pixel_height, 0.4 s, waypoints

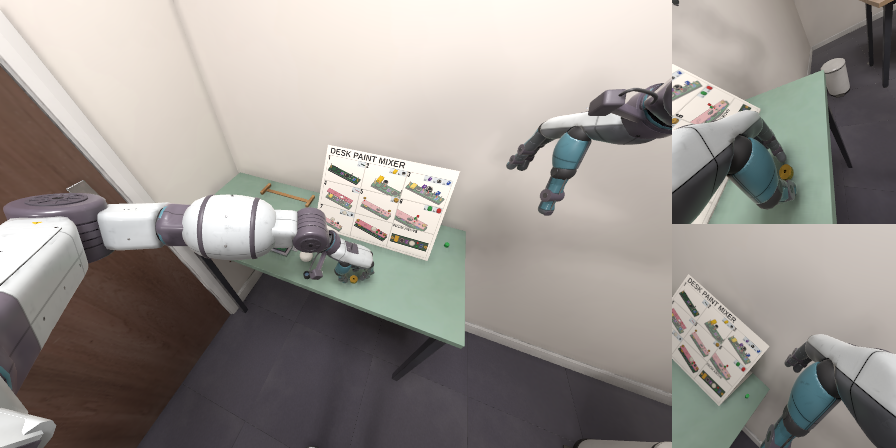R 393 277 367, 0 100 0, 16 0 99, 119, tips 21 -14 152, 30 130 154, 6 130 155. L 56 623 345, 0 100 1, -99 0 -16, 19, tips 21 -30 153, 23 -86 155, 8 -54 93. Base. Head 9 48. Camera 646, 0 74 67, 100 0 0

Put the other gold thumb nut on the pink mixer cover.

R530181369 L353276021500500500494t500494500i500504500m500500501 B500500500 E500500
